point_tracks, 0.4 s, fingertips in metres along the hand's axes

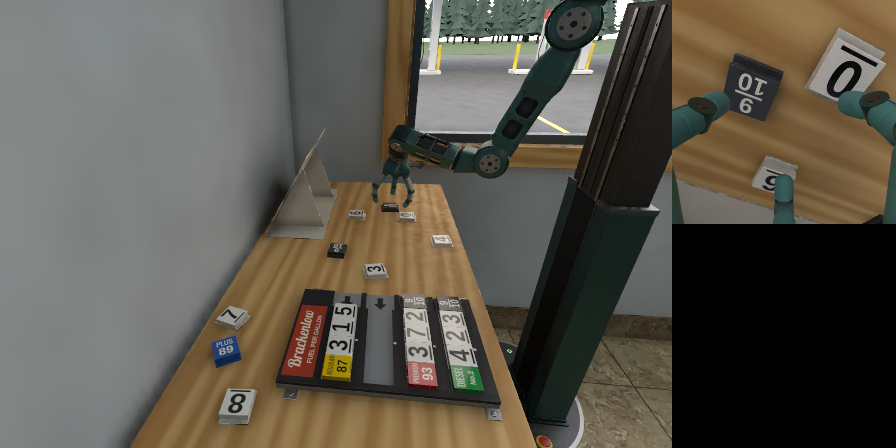R 196 -92 1264, -8 87 49, -22 47 -86, 97, tips 0 -57 152, 49 28 152, -50 29 153. Base. Camera 573, -1 -89 -47
0: (396.2, 164.6, 1.205)
1: (392.0, 190.5, 1.314)
2: (389.2, 203.9, 1.213)
3 thumb: (0.000, -0.057, 0.152)
4 index: (0.049, 0.028, 0.152)
5 middle: (-0.050, 0.029, 0.153)
base: (0.000, 0.000, 0.000)

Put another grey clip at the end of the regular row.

0: (391.5, 165.2, 1.256)
1: (388.6, 190.6, 1.363)
2: (390.6, 203.5, 1.259)
5 middle: (-0.050, 0.029, 0.152)
